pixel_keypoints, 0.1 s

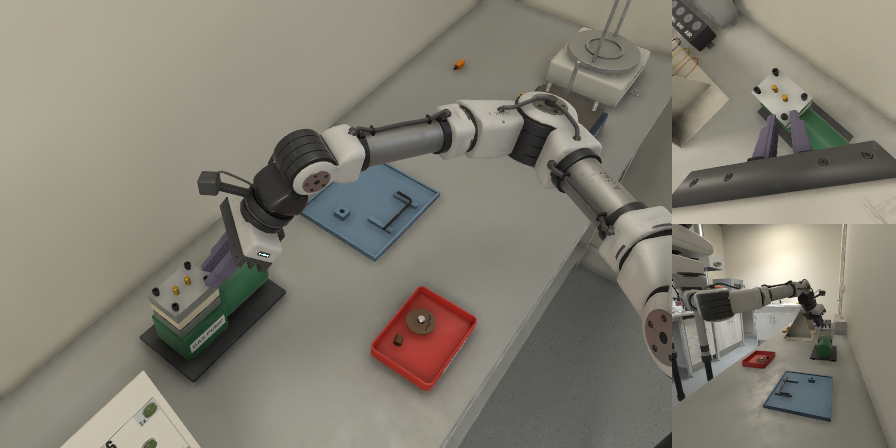R -174 68 887, -61 65 46, -30 -72 63, 18. Base. Camera 866, 3 -66 -75

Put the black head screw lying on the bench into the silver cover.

R424487500380587498375553502 B500500500
